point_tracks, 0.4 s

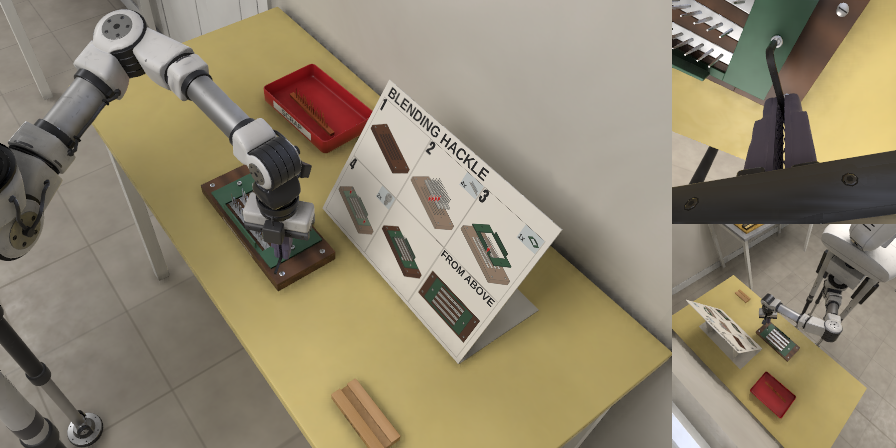R -96 47 1159, -1 63 78, 98 18 -13, 4. Base. Camera 1008, 0 -63 -78
0: (277.6, 206.2, 1.065)
1: (275.2, 248.2, 1.160)
2: (288.1, 250.7, 1.157)
base: (0.000, 0.000, 0.000)

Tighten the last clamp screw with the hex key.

0: (278.3, 209.4, 1.070)
1: (277.3, 251.2, 1.165)
2: (288.0, 253.1, 1.162)
